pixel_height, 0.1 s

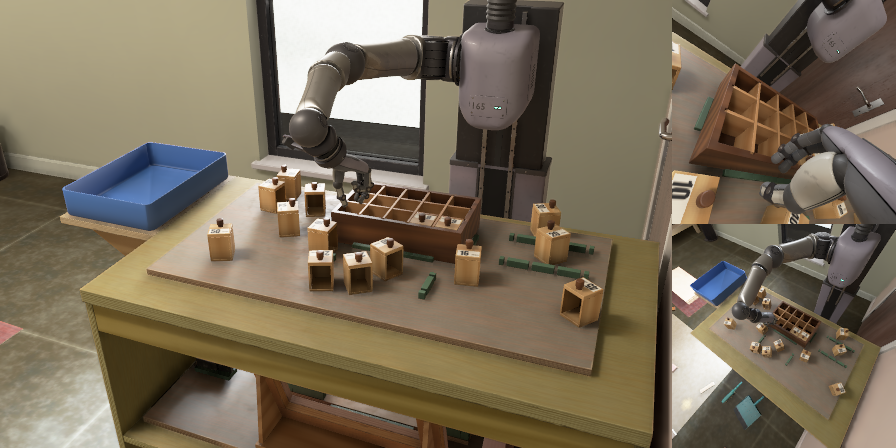R 14 583 1234, 1 100 0, 84 -1 54, 21, tips 12 22 105, 20 56 105, 5 56 105, -8 34 56. Base. Camera 721, -1 46 89, 100 3 0

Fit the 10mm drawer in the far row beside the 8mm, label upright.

R329203128500527501501t500500500i500500500m500500500r500500500 B500500500
